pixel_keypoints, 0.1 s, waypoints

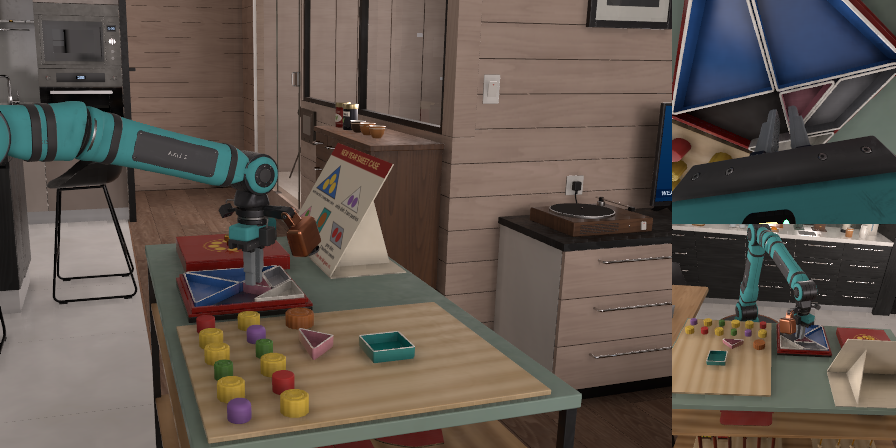R -173 113 1543, -1 97 23, 47 -20 86, 14. Camera 512, 1 -97 -23

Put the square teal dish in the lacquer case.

R436480455431570456442563455
